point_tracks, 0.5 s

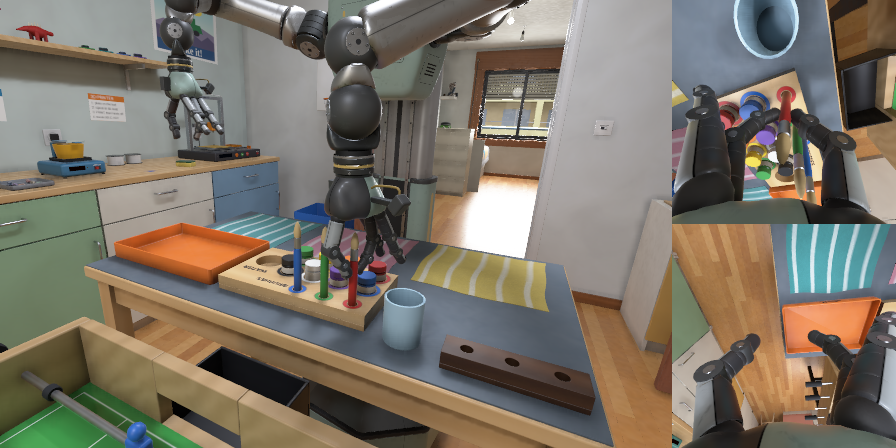R -391 -238 924, -2 96 28, 88 15 -44, 56, tips 0 -38 145, 23 99 132, 0 36 147, -23 99 132. L 29 67 557, 2 95 31, -78 21 -59, 8, tips 0 15 144, 23 -84 143, 0 -11 146, -23 -81 144. Base. Camera 318, 2 -96 -29
0: (180.8, 82.9, 0.890)
1: (175.4, 131.5, 0.940)
2: (195.6, 132.5, 0.907)
3: (0.000, -0.038, 0.145)
4: (0.023, 0.099, 0.132)
5: (0.000, 0.036, 0.147)
6: (-0.023, 0.099, 0.132)
10: (353.0, 190.8, 0.520)
11: (346.2, 267.8, 0.549)
12: (359.7, 262.8, 0.566)
13: (0.000, 0.015, 0.144)
14: (0.023, -0.084, 0.143)
15: (0.000, -0.011, 0.146)
16: (-0.023, -0.081, 0.144)
base: (0.000, 0.000, 0.000)

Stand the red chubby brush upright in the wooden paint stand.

0: (180.8, 82.9, 0.890)
1: (175.3, 131.6, 0.940)
2: (195.7, 132.6, 0.907)
4: (0.023, 0.103, 0.128)
6: (-0.023, 0.103, 0.128)
10: (353.0, 191.5, 0.520)
11: (345.8, 268.6, 0.549)
12: (360.4, 263.2, 0.567)
13: (0.000, 0.016, 0.144)
14: (0.023, -0.083, 0.144)
15: (0.000, -0.012, 0.146)
